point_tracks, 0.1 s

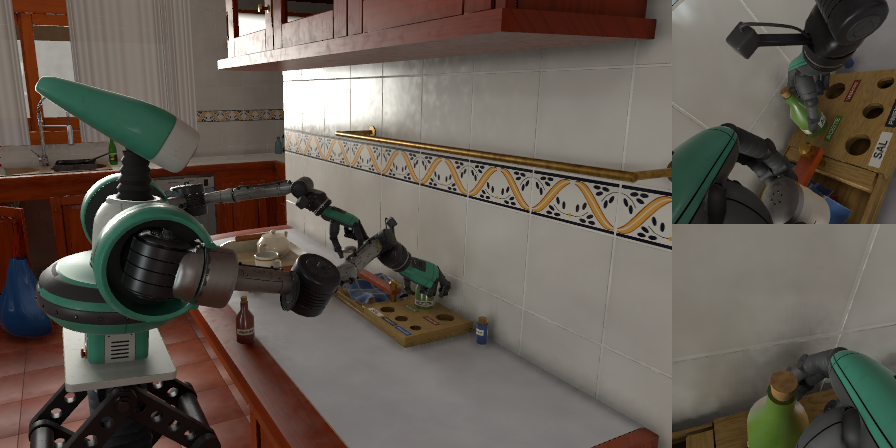R 235 177 1483, 12 72 69, 98 0 -18, 69, tips 15 5 124, 24 89 126, 7 89 125, -10 41 63, -22 39 56. L 39 78 1535, 17 97 20, -97 12 21, 30, tips 16 -24 124, 24 -68 125, 6 -69 125, -10 -43 56, -22 -42 51. Base. Camera 591, -1 -97 -23
0: (423.3, 259.2, 1.401)
1: (407.0, 289.3, 1.491)
2: (440.9, 290.1, 1.475)
3: (0.015, 0.005, 0.124)
4: (0.024, 0.089, 0.126)
5: (0.007, 0.089, 0.125)
6: (-0.010, 0.041, 0.063)
7: (-0.022, 0.039, 0.056)
10: (342.0, 209.0, 1.511)
11: (340.3, 252.5, 1.540)
12: (358.1, 250.5, 1.529)
13: (0.016, -0.024, 0.124)
14: (0.024, -0.068, 0.125)
15: (0.006, -0.069, 0.125)
16: (-0.010, -0.043, 0.056)
17: (-0.022, -0.042, 0.051)
base: (0.000, 0.000, 0.000)

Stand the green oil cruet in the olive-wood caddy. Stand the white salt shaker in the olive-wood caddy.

0: (423.3, 259.2, 1.401)
1: (407.0, 289.3, 1.491)
2: (441.0, 290.1, 1.475)
6: (-0.010, 0.041, 0.065)
7: (-0.022, 0.039, 0.059)
10: (342.0, 208.9, 1.511)
11: (342.9, 252.2, 1.538)
12: (355.5, 250.7, 1.531)
13: (0.017, -0.049, 0.117)
14: (0.022, -0.055, 0.121)
15: (0.006, -0.057, 0.121)
16: (-0.010, -0.042, 0.056)
17: (-0.021, -0.041, 0.052)
